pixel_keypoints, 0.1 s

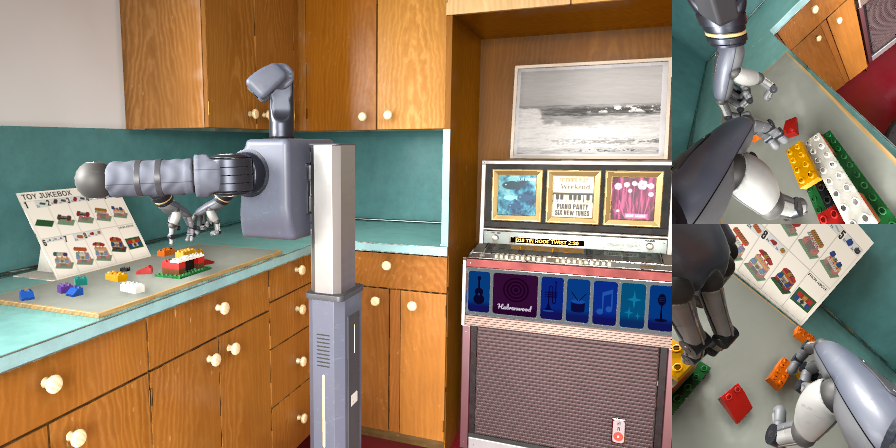R -444 43 2045, 0 99 13, -92 -5 39, 27, tips 16 18 106, 17 76 108, 6 43 74, -10 40 66, -22 39 60. L -490 50 1898, -1 99 13, -42 11 -90, 72, tips 14 -3 125, 23 -90 125, 6 -90 125, -10 -42 58, -22 -41 53. Base. Camera 413, -1 -99 -13

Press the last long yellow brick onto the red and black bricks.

R369465499376518499363516501t500501500i500500500m500500500r500500500l500500500 L327467483318527481341520485t501502500i500498500m500498500r500501506l500501504 B500500500
